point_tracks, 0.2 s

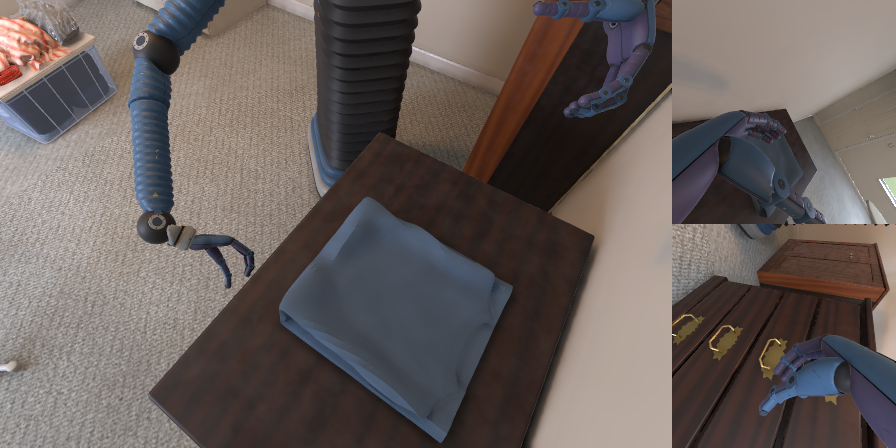R -266 143 935, 45 87 19, 82 -49 30, 41, tips 14 13 144, 23 69 142, 6 69 142, -11 69 137. L 297 -222 456, -94 35 -7, -35 -93 9, 116, tips 15 27 139, 23 -111 142, 6 -111 142, -11 -112 137. Camera 1007, 1 -52 -85
0: (212.5, 237.5, 0.912)
1: (225.2, 282.4, 0.925)
2: (245.7, 270.3, 0.944)
3: (0.014, 0.013, 0.144)
4: (0.023, 0.069, 0.142)
5: (0.006, 0.069, 0.142)
6: (-0.011, 0.069, 0.137)
10: (641.9, 25.4, 0.465)
11: (540.8, 7.7, 0.462)
12: (583.4, 100.3, 0.450)
13: (0.015, 0.027, 0.139)
14: (0.023, -0.111, 0.142)
15: (0.006, -0.111, 0.142)
16: (-0.011, -0.112, 0.137)

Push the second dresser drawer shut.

0: (208.7, 235.5, 0.914)
1: (221.5, 280.3, 0.928)
2: (242.1, 268.2, 0.946)
3: (0.015, 0.013, 0.144)
6: (-0.011, 0.070, 0.137)
10: (642.0, 25.2, 0.464)
11: (540.9, 7.5, 0.462)
12: (583.6, 100.1, 0.450)
